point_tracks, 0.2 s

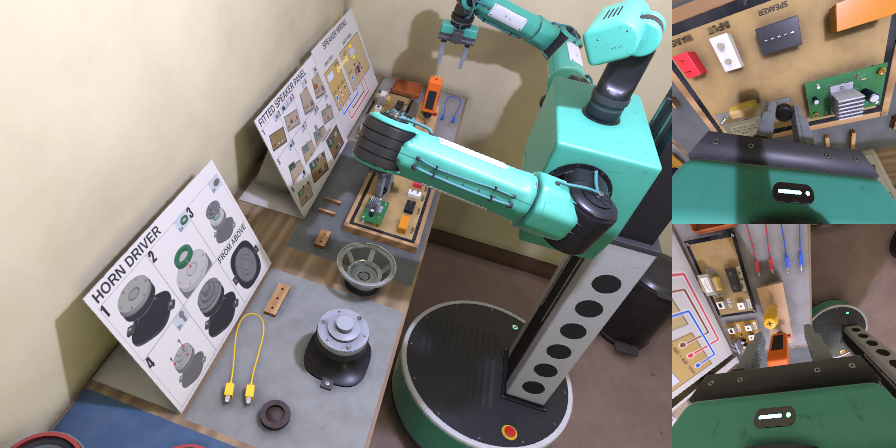R 365 -518 1670, -12 74 67, 95 27 -13, 58. L 132 -98 1477, -12 73 67, -68 43 -60, 24. Base. Camera 950, 12 -73 -67
0: (459.5, 23.8, 1.590)
1: (437.3, 58.3, 1.675)
2: (461.2, 63.8, 1.665)
10: (390.1, 153.3, 1.396)
11: (376.9, 191.2, 1.464)
12: (386.6, 185.2, 1.490)
base: (0.000, 0.000, 0.000)

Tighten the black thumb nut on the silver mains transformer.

0: (459.5, 23.7, 1.590)
1: (437.3, 58.2, 1.675)
2: (461.3, 63.7, 1.665)
10: (390.1, 153.4, 1.398)
11: (376.5, 188.9, 1.473)
12: (387.1, 187.5, 1.483)
